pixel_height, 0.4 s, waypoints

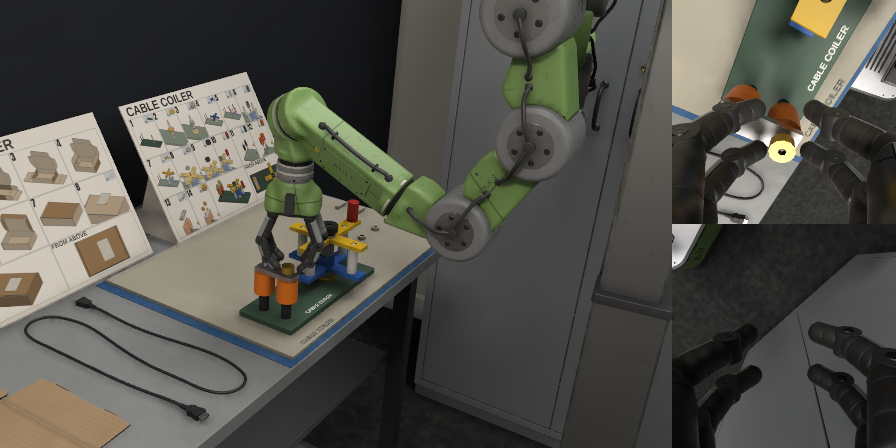R 553 577 1801, -1 100 -1, -29 0 96, 36, tips 18 -26 147, 18 26 147, -18 26 147, -18 -26 147. L -37 613 1208, 0 100 0, 99 0 -11, 27, tips 18 21 146, 18 -21 146, -18 -21 146, -18 21 147. Base. Camera 737, 3 41 91, 100 -7 0

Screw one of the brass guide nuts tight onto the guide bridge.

R552147160i500500500m500500500r500500500 L289259123500490500501t500499500i500501500m500500500r500498500 B500500500
